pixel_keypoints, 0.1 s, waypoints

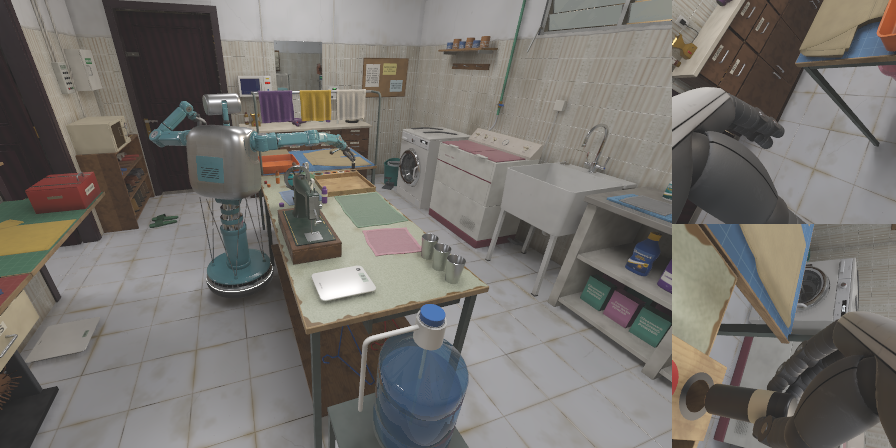R 126 -483 2359, 60 76 26, 19 -45 88, 20, tips 15 28 124, 21 63 125, 4 63 125. L -989 -673 2325, -1 89 46, -27 44 -86, 96, tips 15 12 123, 21 -106 124, 4 -106 125. Base. Camera 1576, 1 -89 -46

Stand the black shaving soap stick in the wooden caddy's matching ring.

R506384500515404504516403496t501519494i499488496m500495498 L364339500362366500372362500 B500500500
